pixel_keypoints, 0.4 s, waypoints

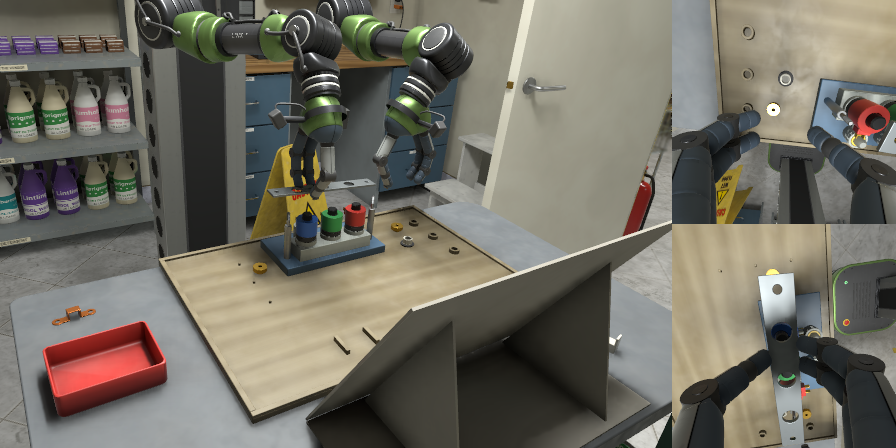R -42 -64 929, -17 87 46, -47 -48 74, 22, tips 0 -19 144, 12 20 146, -12 19 147. L 123 -88 1045, -4 88 47, -85 22 -49, 45, tips 0 31 145, 12 -31 147, -12 -31 147. Base. Camera 523, 7 -89 -45

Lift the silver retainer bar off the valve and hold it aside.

R423347436417462447413450438t500522491i500482493m500481493 L545337467522434475558430461t500500500i500500500m500500500 B500500500
